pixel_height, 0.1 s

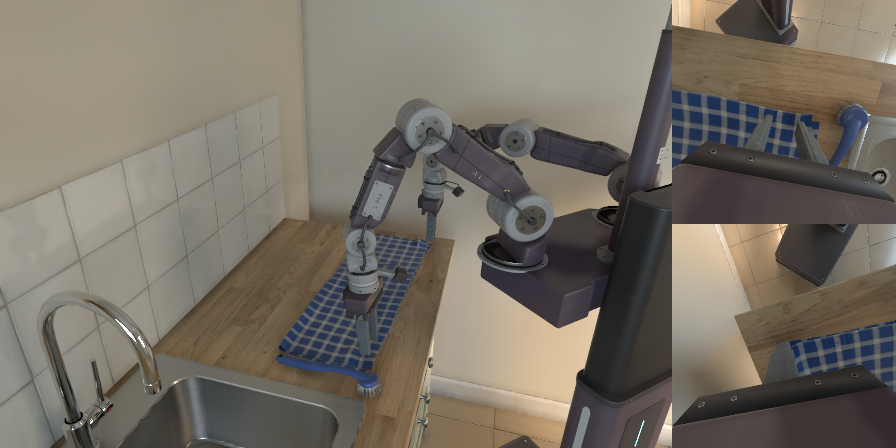R 296 709 1404, 1 100 1, -37 1 -93, 0. L 65 708 880, 9 100 -4, -38 0 -92, 40. Camera 744, -1 43 90, 100 1 0

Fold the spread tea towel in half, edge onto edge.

R431239023499500499500 L370342025499500499500
